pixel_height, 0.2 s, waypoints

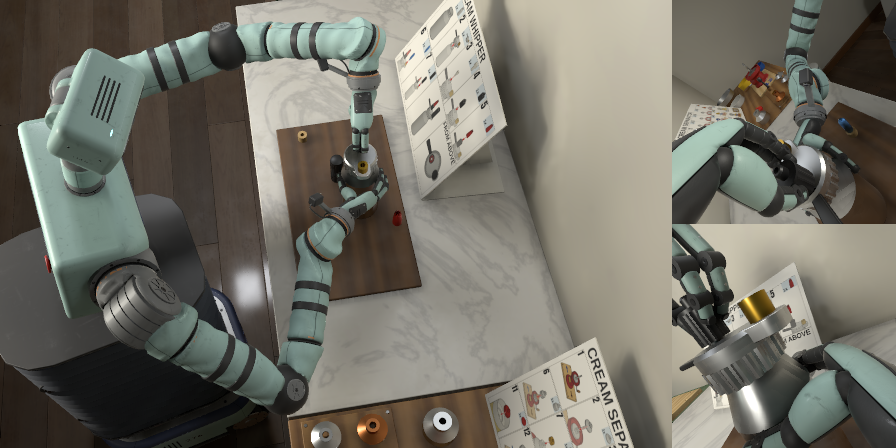R 16 1335 848, -7 24 97, 100 0 8, 74, tips 13 -3 104, 18 83 105, 4 83 106. L 14 1234 867, -1 100 -3, -7 3 100, 19, tips 13 -23 104, 19 -56 105, 5 -55 105. Base. Camera 1469, -2 88 48, 100 3 0

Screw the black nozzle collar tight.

R359174133500500500485t502541497i499471500m500485500 L359139235501529500485t501486497i499506498m500506498 B500500500
